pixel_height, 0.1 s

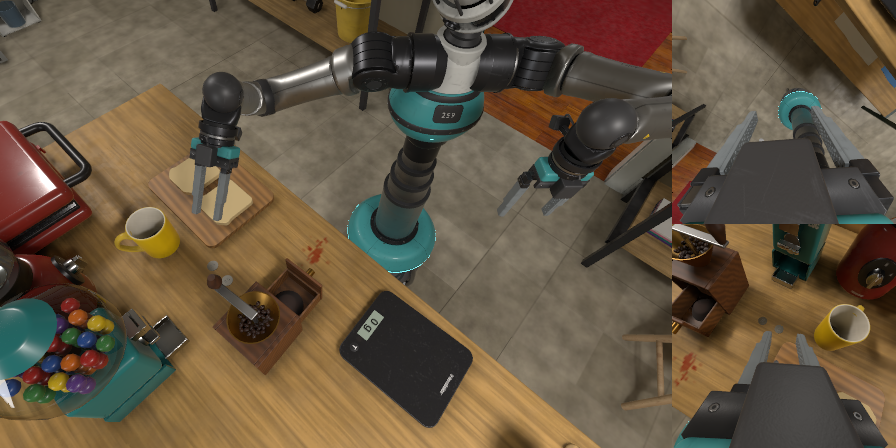R -236 619 376, -22 74 -64, -95 1 33, 36. L 392 586 372, 0 100 0, -100 0 -4, 80. Camera 746, 3 87 49, 100 -3 0

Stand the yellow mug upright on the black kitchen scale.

R182204130497498503500 L525208160
